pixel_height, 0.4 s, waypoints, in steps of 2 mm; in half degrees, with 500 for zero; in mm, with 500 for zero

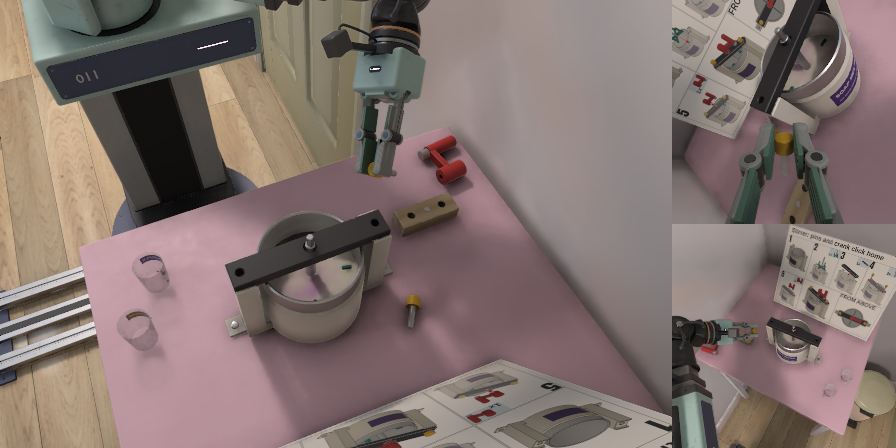R 61 502 420, -14 58 -80, -69 53 50, 17. Camera 1479, 2 84 55, 100 -3 0

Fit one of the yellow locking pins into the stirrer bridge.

R376165501478486531483
